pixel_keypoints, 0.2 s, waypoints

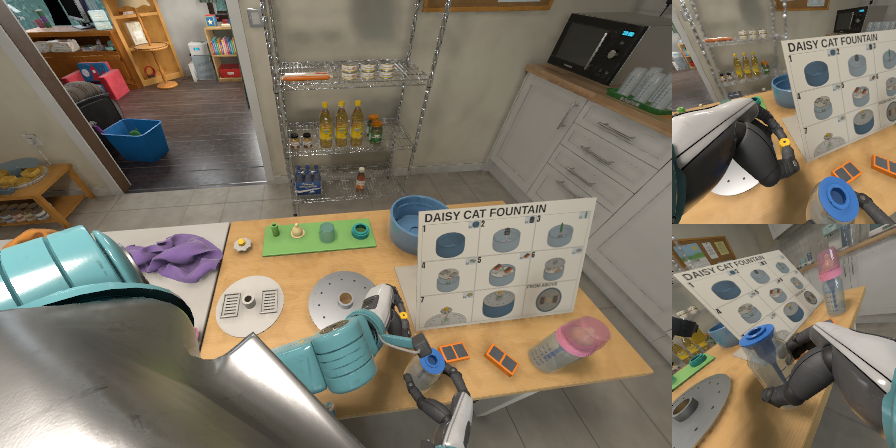R 180 302 527, -35 -28 90, 92 -28 27, 53, tips 16 11 125, 21 79 125, 4 79 125. L 134 185 510, 61 53 59, 6 71 -70, 4, tips 18 -33 106, 19 -59 109, 6 -44 63. Base. Head 40 45. Camera 642, 0 -71 -71

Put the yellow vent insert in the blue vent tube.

R635806500575729504598710496t500509500i500495500m500497500 L551618452584667445582653438t499496498i501508495m500500500 B500500500
